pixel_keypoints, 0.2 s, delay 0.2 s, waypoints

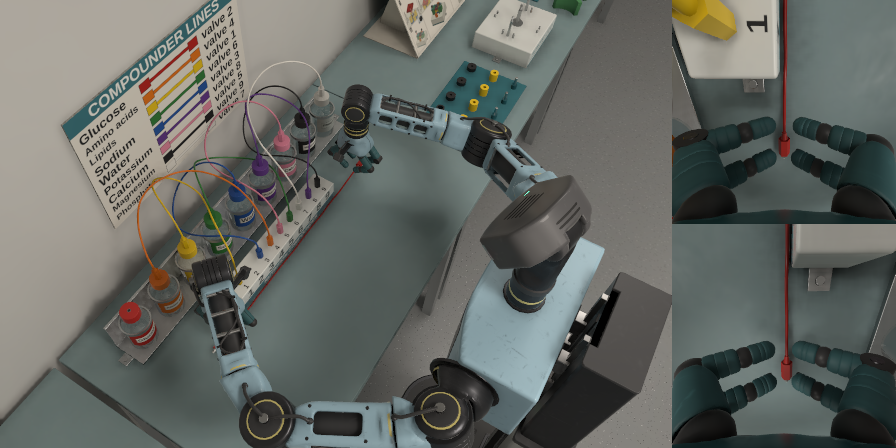R 47 -148 1601, -1 57 82, -85 -44 29, 14, tips 19 -15 109, 19 15 109, -19 15 109, -19 -15 109. L -233 219 1354, -1 56 83, 85 44 -29, 14, tips 19 15 109, 19 -15 109, -19 -15 109, -19 15 109. Base. Camera 1281, 1 -56 -83

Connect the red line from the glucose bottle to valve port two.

R518366503524418502510408504t500500500i500499500m500500500r500500500 L385611501399655501387643501t500500500i500500500m500499500r500501500 B500500500
